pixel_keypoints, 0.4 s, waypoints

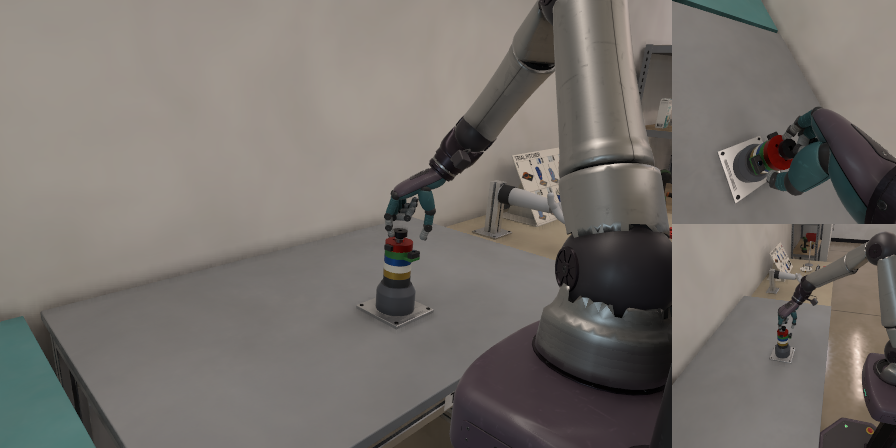R 147 17 1012, -3 95 30, -98 -8 18, 31, tips 15 16 125, 14 80 126, 7 44 74, -10 40 66, -22 39 59. Base. Camera 500, 3 -95 -30

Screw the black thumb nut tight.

R576425500580512501563510499t500500500i501491499m500500500r500500500l500500499 B500500500
